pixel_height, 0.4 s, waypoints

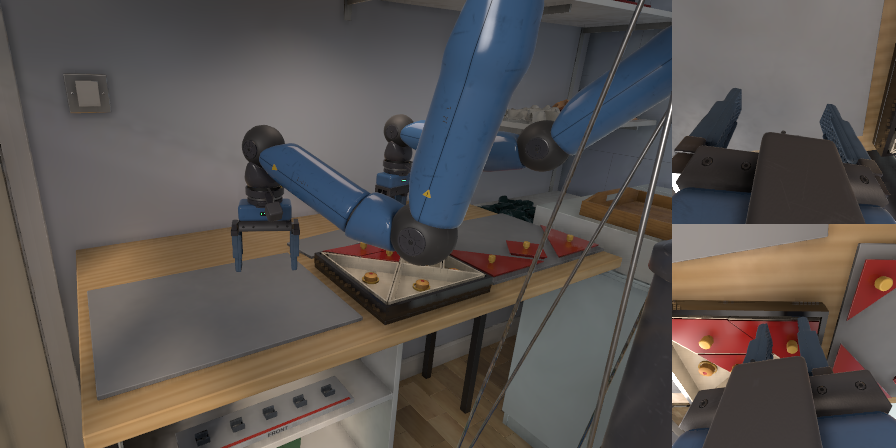R 155 350 1032, 0 100 -1, 75 0 67, 32. L -123 352 758, 0 100 0, 99 0 13, 94. Base. Camera 438, 1 33 94, 100 -3 0

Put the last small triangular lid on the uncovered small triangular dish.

R412216074500518500500 L266262086500500500500 B500500500
